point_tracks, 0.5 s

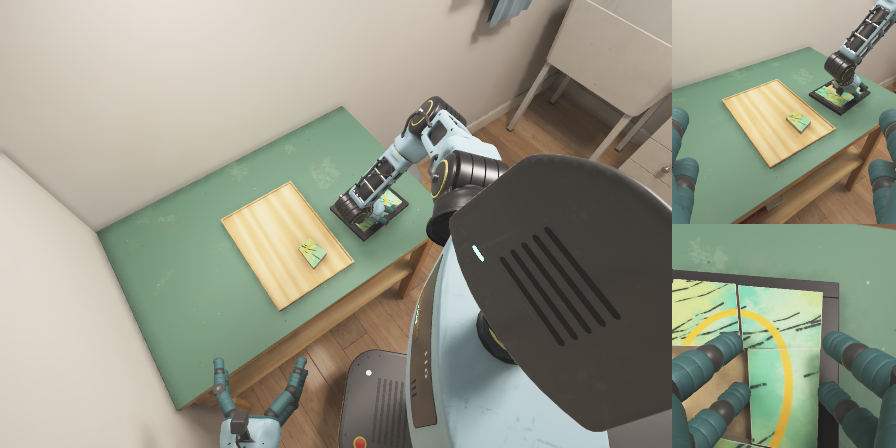R 140 -54 1190, 46 -6 89, 74 58 -34, 48, tips 19 -33 131, 19 31 131, -19 30 131, -19 -30 131. L -122 240 623, 0 -65 76, 100 -1 0, 112, tips 19 66 131, 19 -66 131, -19 -66 131, -19 66 131. Base. Camera 1047, -1 -50 -87
0: (365.0, 206.6, 1.084)
1: (371.7, 199.5, 1.202)
2: (388.6, 211.9, 1.179)
3: (0.019, -0.033, 0.131)
4: (0.019, 0.031, 0.131)
5: (-0.019, 0.030, 0.131)
6: (-0.019, -0.030, 0.131)
10: (247.5, 451.7, 0.531)
11: (300.7, 370.2, 0.623)
12: (219.7, 370.6, 0.623)
13: (0.019, 0.066, 0.131)
14: (0.019, -0.066, 0.131)
15: (-0.019, -0.066, 0.131)
16: (-0.019, 0.066, 0.131)
base: (0.000, 0.000, 0.000)

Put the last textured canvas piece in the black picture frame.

0: (365.0, 206.5, 1.084)
1: (366.4, 195.6, 1.209)
2: (394.1, 215.9, 1.171)
3: (0.019, -0.054, 0.131)
4: (0.019, 0.054, 0.131)
5: (-0.019, 0.054, 0.131)
6: (-0.019, -0.054, 0.131)
